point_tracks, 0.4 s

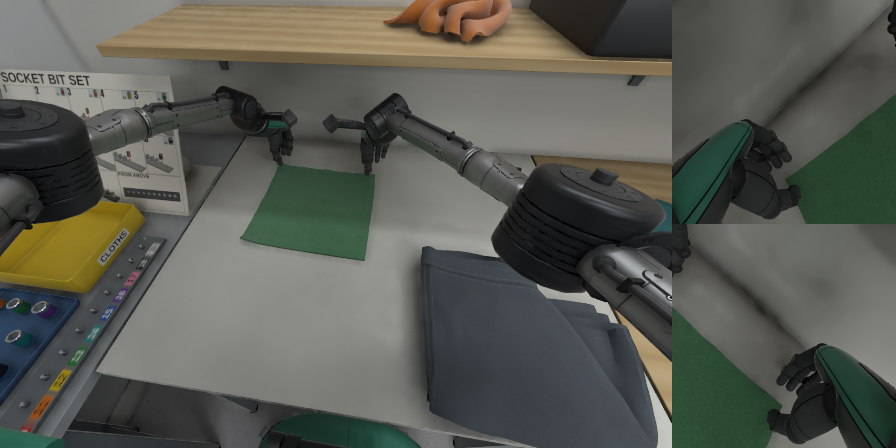R 81 -153 705, 2 63 78, 3 -78 63, 31, tips 15 25 124, 21 70 125, 4 72 125, -13 71 122, -28 73 109. L -144 -185 737, 2 63 77, -30 74 -60, 29, tips 15 -25 124, 21 -69 125, 4 -70 125, -12 -70 122, -28 -72 109. Base. Head 8 42. Camera 1284, -2 -65 -76
0: (370.0, 121.9, 0.612)
1: (366.6, 170.7, 0.689)
2: (365.6, 158.1, 0.722)
3: (0.015, 0.025, 0.124)
4: (0.021, 0.070, 0.125)
5: (0.004, 0.072, 0.125)
6: (-0.013, 0.071, 0.122)
7: (-0.028, 0.073, 0.109)
10: (273.5, 113.4, 0.645)
11: (278.3, 160.6, 0.723)
12: (285.9, 149.9, 0.752)
13: (0.015, -0.025, 0.124)
14: (0.021, -0.069, 0.125)
15: (0.004, -0.070, 0.125)
16: (-0.012, -0.070, 0.122)
17: (-0.028, -0.072, 0.109)
base: (0.000, 0.000, 0.000)
head: (0.140, 0.733)

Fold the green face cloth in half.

0: (369.2, 130.5, 0.631)
1: (366.2, 176.3, 0.709)
2: (365.7, 165.9, 0.737)
3: (0.016, 0.028, 0.124)
4: (0.021, 0.068, 0.125)
5: (0.004, 0.070, 0.125)
6: (-0.013, 0.070, 0.122)
7: (-0.028, 0.072, 0.109)
10: (275.6, 121.6, 0.664)
11: (279.9, 167.0, 0.741)
12: (287.4, 156.2, 0.771)
13: (0.015, -0.025, 0.125)
14: (0.021, -0.070, 0.125)
16: (-0.012, -0.071, 0.122)
head: (0.139, 0.733)
